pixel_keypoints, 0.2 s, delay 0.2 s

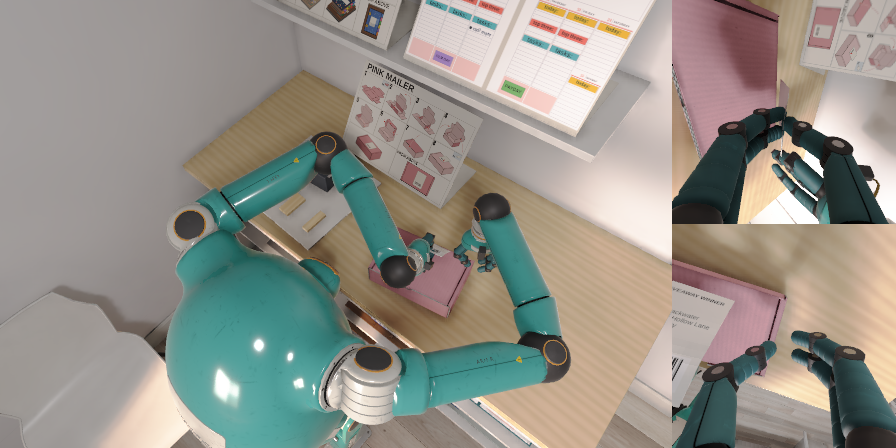R 347 99 1152, 10 55 83, 97 12 -20, 16, tips 0 -17 146, 12 16 146, -12 16 147. L 228 62 1141, 43 -14 89, 30 -91 -29, 0, tips 0 6 145, 12 -5 147, -12 -7 146. Base. Camera 1190, -9 -54 -84

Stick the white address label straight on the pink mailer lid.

R644520500628556500646560499t500500500i500500500m500500500 L575558523590537521587548521t500485492i500515493m500510495 B500500500
